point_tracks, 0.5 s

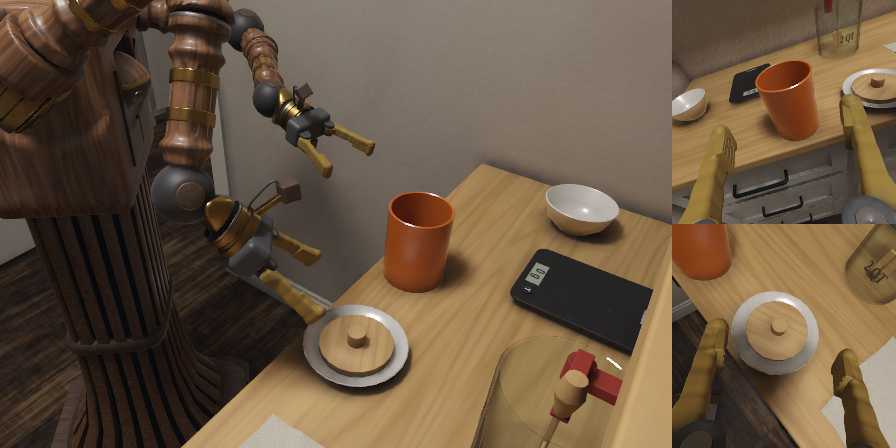R -34 80 699, 70 56 45, 6 58 -81, 100. L 21 -120 925, 71 60 -37, -67 43 -60, 100. Camera 617, 2 -81 -58
0: (241.5, 233.9, 0.644)
1: (309.2, 254.4, 0.747)
2: (311.4, 313.9, 0.650)
10: (301.3, 121.5, 0.969)
11: (324.1, 168.6, 0.889)
12: (368.0, 145.4, 0.961)

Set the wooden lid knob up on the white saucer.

done
